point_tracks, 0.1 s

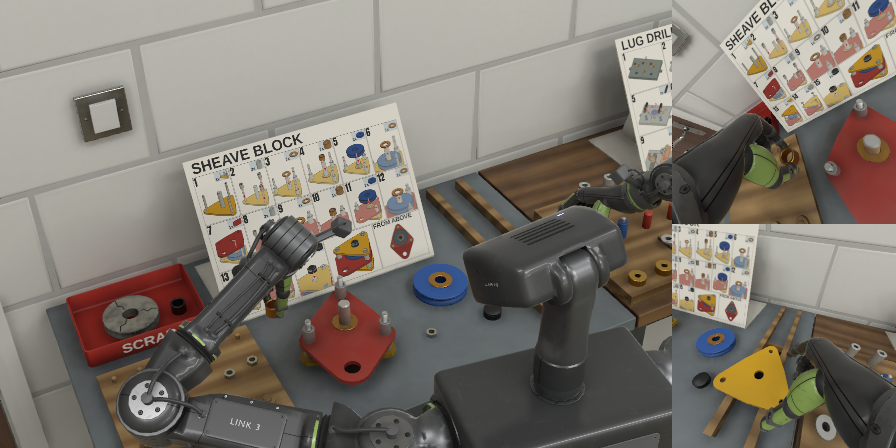R 422 28 1751, -43 83 36, -42 -53 73, 69, tips 15 -10 124, 15 104 124, 6 44 74, -10 40 66, -22 39 60. L -102 130 1588, 4 80 59, 55 48 -69, 12, tips 15 -29 125, 15 -66 125, 7 -45 63, -10 -42 56, -22 -42 51. Base. Camera 1178, -5 -80 -60
0: (605.0, 182.0, 1.708)
1: (585.1, 252.3, 1.719)
2: (555.4, 225.3, 1.784)
3: (0.015, -0.010, 0.124)
4: (0.015, 0.104, 0.124)
5: (0.006, 0.044, 0.074)
6: (-0.010, 0.040, 0.066)
7: (-0.022, 0.039, 0.060)
10: (265.8, 244.5, 1.517)
11: (277.1, 307.9, 1.577)
12: (267.3, 297.5, 1.599)
13: (0.015, -0.029, 0.125)
14: (0.015, -0.066, 0.125)
15: (0.007, -0.045, 0.063)
16: (-0.010, -0.042, 0.056)
17: (-0.022, -0.042, 0.051)
base: (0.000, 0.000, 0.000)

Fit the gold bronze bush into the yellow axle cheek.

0: (605.1, 182.0, 1.708)
1: (585.2, 252.4, 1.718)
2: (555.4, 225.3, 1.784)
3: (0.015, -0.011, 0.124)
7: (-0.022, 0.040, 0.060)
10: (298.7, 236.0, 1.530)
11: (306.8, 297.3, 1.595)
12: (300.4, 290.9, 1.608)
13: (0.016, -0.041, 0.122)
14: (0.017, -0.056, 0.122)
16: (-0.010, -0.042, 0.057)
17: (-0.021, -0.042, 0.051)
